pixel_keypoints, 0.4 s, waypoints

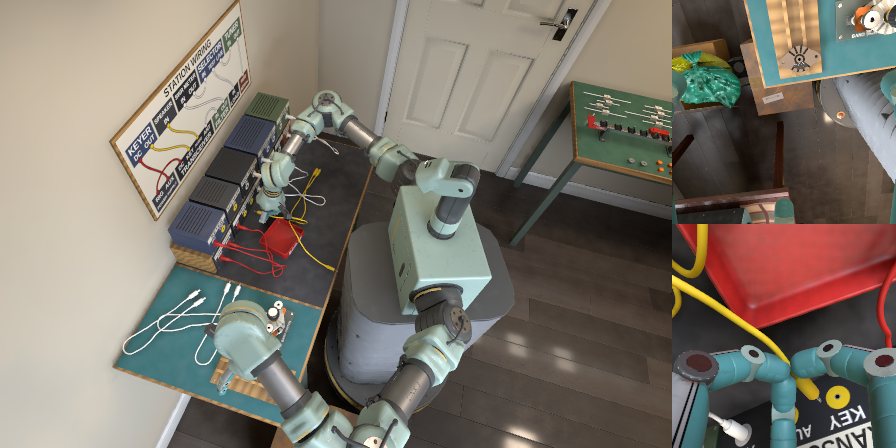R -239 -33 1397, -24 49 84, -95 5 -30, 2, tips 0 -4 133, 11 8 133, -8 4 131. L -166 305 847, -5 56 83, -6 -83 55, 142, tips 0 82 147, 71 -41 147, -71 -41 147. Base. Camera 1190, 5 -56 -83

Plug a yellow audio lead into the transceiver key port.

R430459511428486509425487512t500504497i494495495m504498497 L414687500 B500500500
